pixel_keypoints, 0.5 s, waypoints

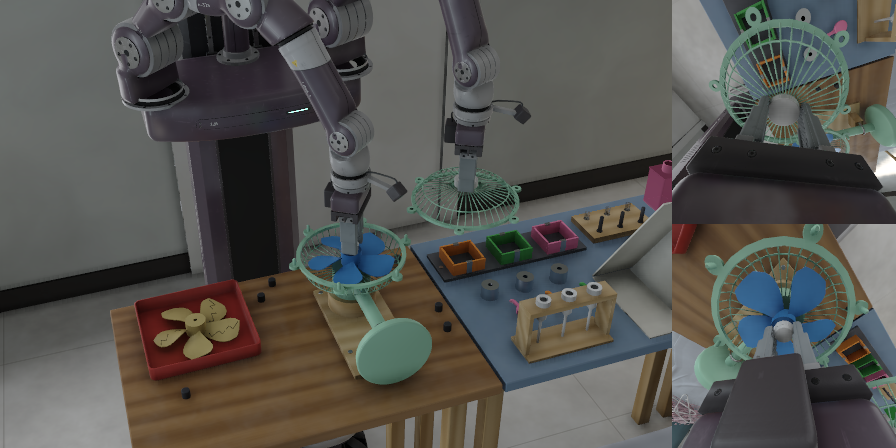R 30 33 1550, 3 82 57, 28 -55 79, 26. L 244 -85 1580, 2 82 57, -20 56 -80, 42. Base. Camera 1792, -3 -83 -56

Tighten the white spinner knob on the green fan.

R514442500520538497509512503 L634344500628441502631420497 B500500500
